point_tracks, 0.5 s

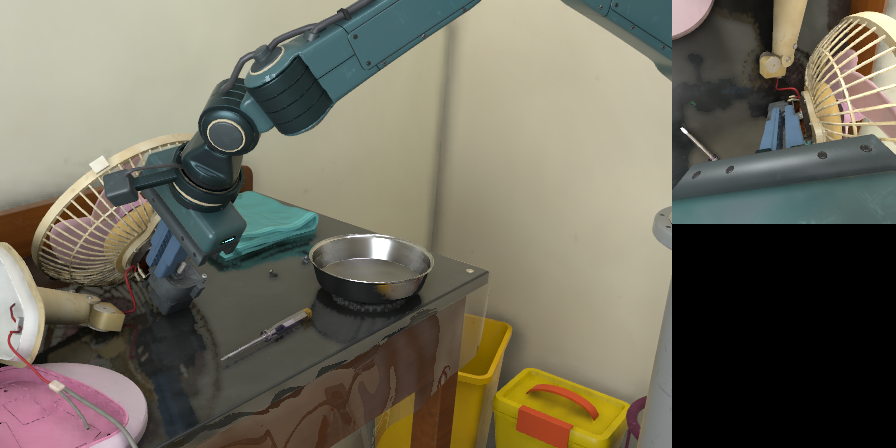R -183 39 877, -43 61 67, -61 -74 28, 6. Camera 426, 4 -94 -35
0: (197.9, 187.4, 0.797)
1: (168.3, 269.0, 0.874)
2: (154.7, 250.6, 0.881)

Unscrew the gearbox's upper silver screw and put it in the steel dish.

0: (196.9, 187.4, 0.799)
1: (162.3, 269.8, 0.872)
2: (158.0, 249.0, 0.886)
